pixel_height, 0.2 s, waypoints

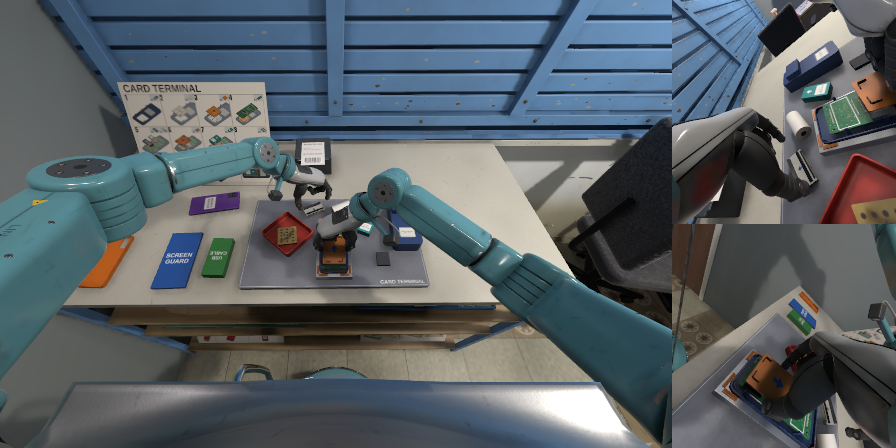R -5 530 307, -1 100 0, -100 -1 -1, 34, tips 15 12 124, 15 80 125, 7 43 70. L -63 532 461, 1 100 1, -90 1 -44, 45, tips 16 -5 125, 15 -88 125, 6 -43 74. Base. Head 0 54. Camera 598, 0 81 58, 100 0 0

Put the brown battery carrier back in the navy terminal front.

R333247066500500501485t500503500i501497500m500500500 L313200066500500500499t500500500i500500500m500500500 B500500500
